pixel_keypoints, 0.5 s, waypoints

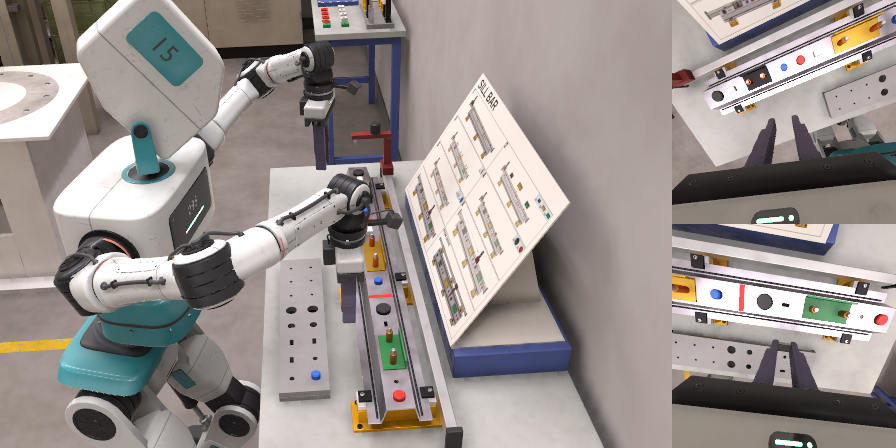R 24 166 1301, 2 84 55, 6 55 -84, 21. L -32 -152 1638, 3 84 55, -18 54 -82, 30. Base. Camera 982, -3 -84 -55

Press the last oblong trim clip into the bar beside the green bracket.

R549536501548607494548617507 L484336500484412500488397500 B500500500
